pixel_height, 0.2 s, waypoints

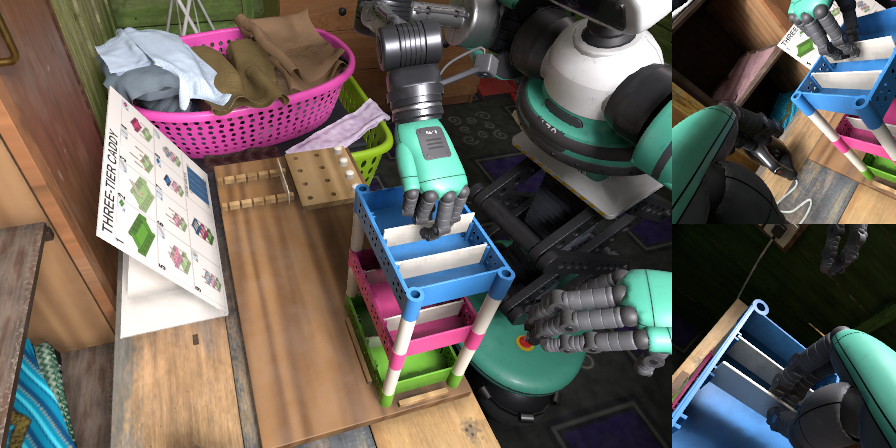R 140 424 416, 0 100 -5, 31 -4 -95, 0, tips 15 39 124, 23 53 125, 6 52 125, -10 43 56, -22 42 51. L 267 392 232, -24 97 8, 92 25 -31, 96, tips 15 12 123, 21 -106 124, 4 -106 125, -12 -107 122, -28 -104 102. Base. Camera 752, 3 72 70, 100 -4 0

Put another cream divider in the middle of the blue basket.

R428228318496500499500t500511496i499494498m499494497r500500500l500500500 L591339360 B500500500
